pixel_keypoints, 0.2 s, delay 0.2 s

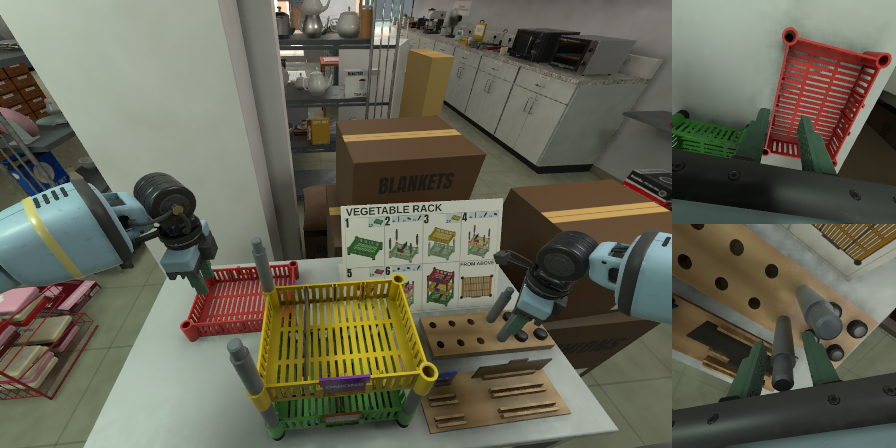R 400 214 598, 0 77 64, 63 -49 59, 40. L -276 120 565, -1 77 64, -9 -64 77, 32. Base. Head -7 40. Camera 658, 0 -77 -64

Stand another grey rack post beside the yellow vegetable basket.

R704592499676646520678637480 L349521500
